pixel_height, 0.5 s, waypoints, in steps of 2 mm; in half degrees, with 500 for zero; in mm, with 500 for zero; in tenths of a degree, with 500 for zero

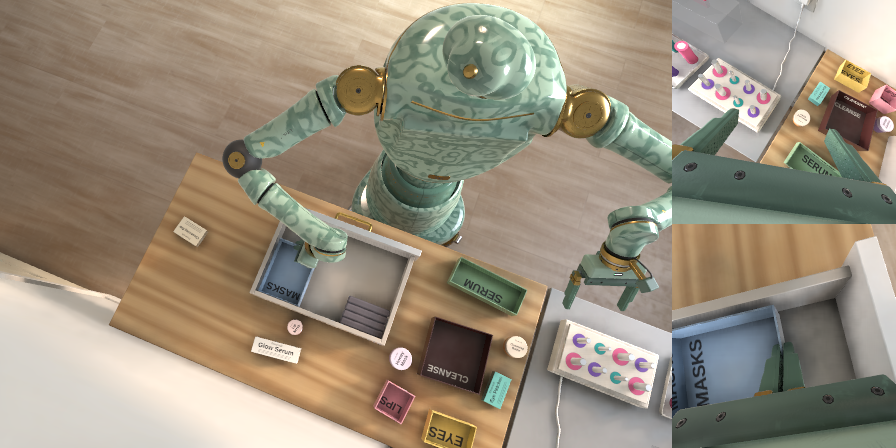R -111 1275 264, -44 88 17, 36 0 93, 2. L 562 1038 86, -3 77 -64, -100 -1 3, 110. Base. Camera 2094, -1 97 25, 100 1 0

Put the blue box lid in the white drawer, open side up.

R298246409500500500498 L594302528
